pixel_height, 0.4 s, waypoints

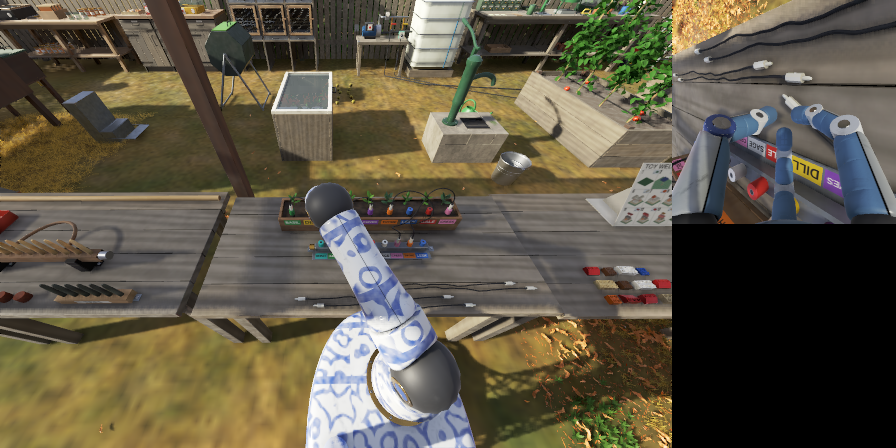R 100 764 416, 59 71 -38, -59 70 39, 18, tips 0 -17 147, 15 8 147, -14 9 147. Base. Head 0 51. Camera 825, 0 78 63, 100 0 0

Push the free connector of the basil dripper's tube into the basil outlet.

R366273019500500500501t500500500i500500500m500500500 B500500500 E500500
